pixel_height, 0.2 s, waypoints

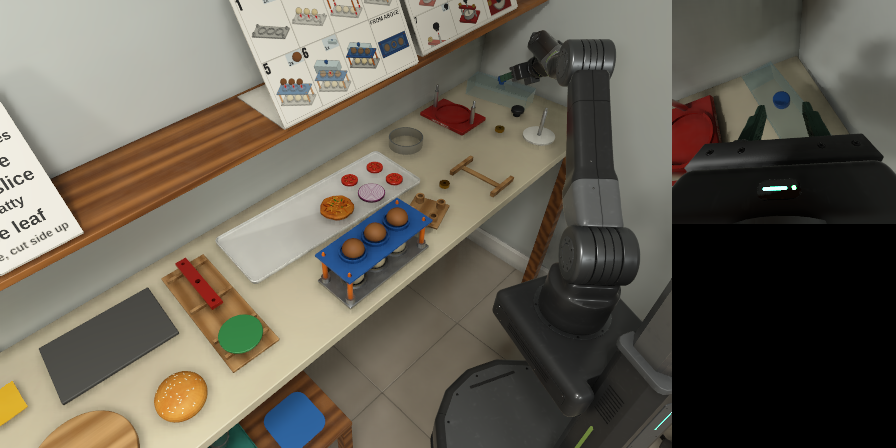R 545 833 1521, -30 61 74, 93 0 37, 52. Base. Camera 935, -4 70 71, 100 5 0

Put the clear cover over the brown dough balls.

R510075100500501500500 B500500500
